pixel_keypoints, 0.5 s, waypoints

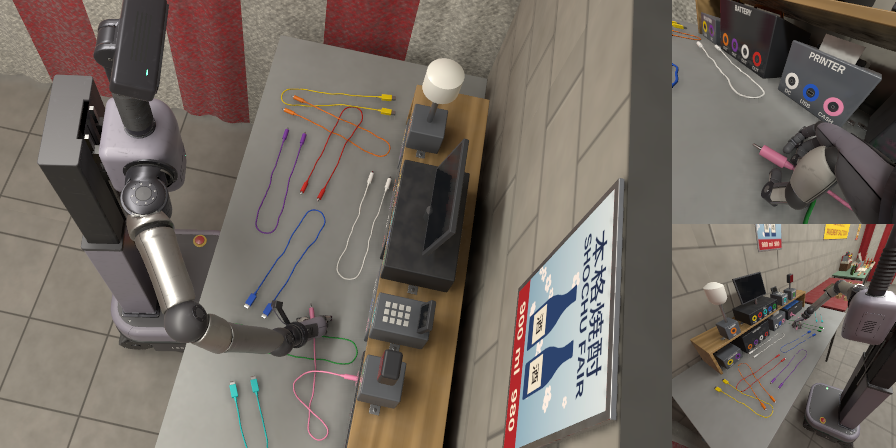R -62 251 1886, -12 -7 99, 99 -9 11, 15, tips 14 20 90, 14 59 91, 5 37 63, -8 34 55. Base. Camera 1816, 7 -42 -91

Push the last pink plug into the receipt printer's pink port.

R480653501471639502480637501t500505500i501492500m501500500r500501500 B500500500
